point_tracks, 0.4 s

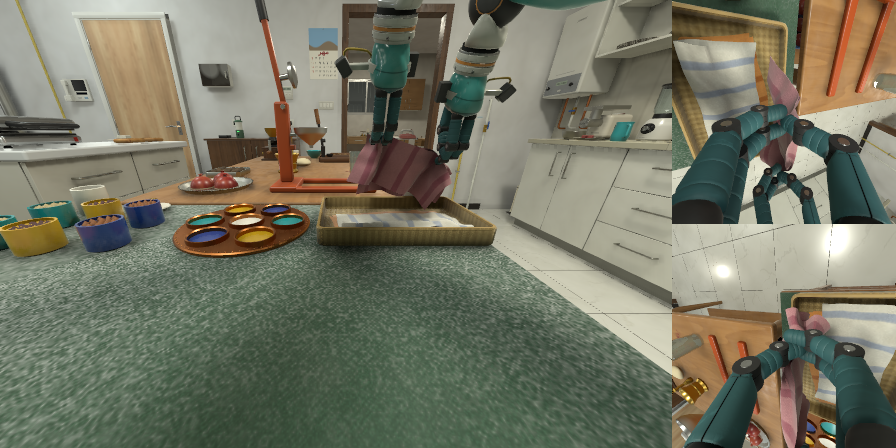R 224 -152 481, 1 68 73, 1 73 -68, 0, tips 0 15 137, 12 8 141, -12 22 145. L 84 -168 438, 1 67 74, 0 -74 67, 0, tips 0 5 141, 12 -5 144, -12 -4 146. Base. Head 0 22. Camera 179, 0 -93 -38
0: (463.6, 88.7, 0.392)
1: (439.1, 149.2, 0.487)
2: (442.2, 154.1, 0.474)
3: (0.000, 0.015, 0.137)
4: (0.012, 0.008, 0.141)
5: (-0.012, 0.022, 0.145)
10: (388.3, 61.5, 0.349)
11: (377.5, 133.6, 0.444)
12: (378.8, 138.5, 0.431)
13: (0.000, 0.005, 0.141)
14: (0.012, -0.005, 0.144)
15: (-0.012, -0.004, 0.146)
base: (0.000, 0.000, 0.000)
head: (-0.002, 0.385)

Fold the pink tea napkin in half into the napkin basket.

0: (464.2, 89.2, 0.392)
1: (439.5, 149.6, 0.487)
2: (442.6, 154.5, 0.474)
3: (0.000, 0.026, 0.126)
4: (0.012, 0.000, 0.137)
5: (-0.012, 0.001, 0.137)
10: (389.0, 61.5, 0.349)
11: (378.0, 133.5, 0.444)
12: (379.4, 138.5, 0.431)
13: (0.000, -0.018, 0.127)
14: (0.012, 0.012, 0.134)
15: (-0.012, 0.022, 0.131)
head: (0.000, 0.383)
